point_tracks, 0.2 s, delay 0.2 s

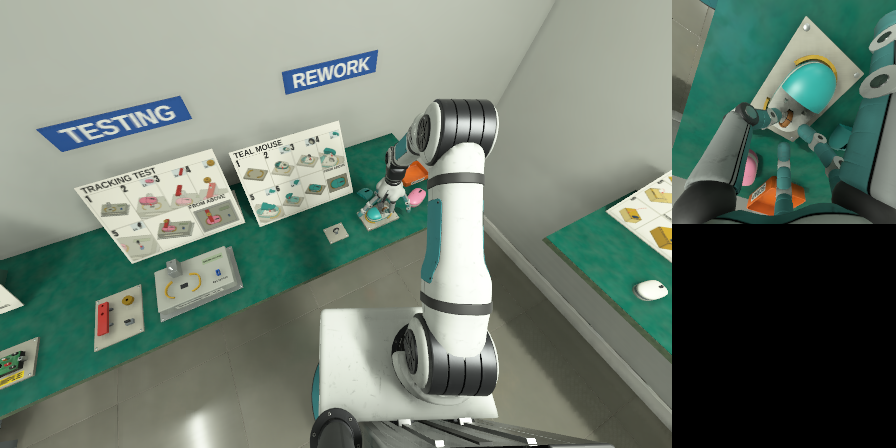R 201 -71 1023, 1 55 83, -13 -83 55, 39, tips 0 -18 147, 114 -36 128, 16 22 149, -22 30 147, -82 -27 148. Base. Camera 870, 0 -54 -84
0: (390.5, 185.0, 0.923)
1: (387.0, 211.2, 1.007)
2: (383.6, 199.6, 1.040)
3: (0.000, -0.018, 0.147)
4: (0.114, -0.036, 0.128)
5: (0.016, 0.022, 0.149)
6: (-0.022, 0.030, 0.147)
7: (-0.082, -0.027, 0.148)
base: (0.000, 0.000, 0.000)

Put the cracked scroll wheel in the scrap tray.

0: (390.3, 186.2, 0.927)
1: (386.7, 211.7, 1.012)
2: (383.6, 201.1, 1.042)
4: (0.113, -0.037, 0.129)
5: (0.011, 0.015, 0.147)
7: (-0.071, -0.023, 0.152)
